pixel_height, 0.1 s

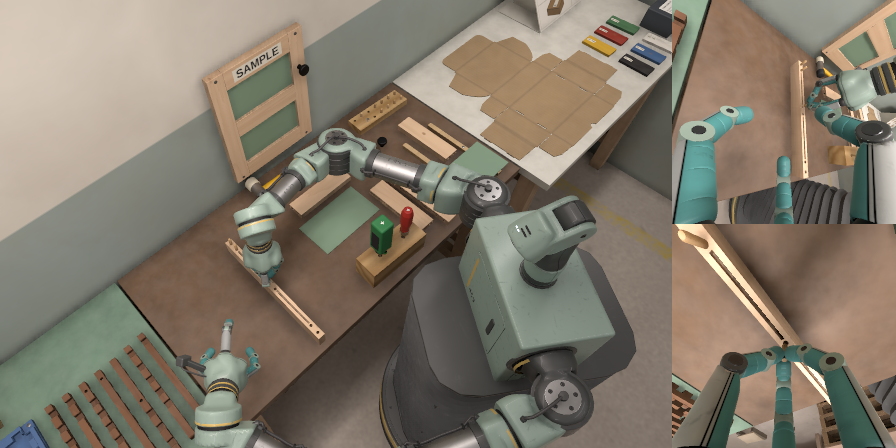R -211 1150 580, -4 100 -5, 92 1 -38, 3, tips 0 -9 145, 8 5 145, -9 5 145. L -263 1064 374, -13 57 81, 7 -81 58, 78, tips 0 47 147, 41 -24 147, -40 -24 146. Base. Camera 1233, -3 84 54, 100 3 0

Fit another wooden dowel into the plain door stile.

R267277073500500497497t500507496i490495494m509495495 L229343169500500500499t500500500i500500500m500500500 B500500500
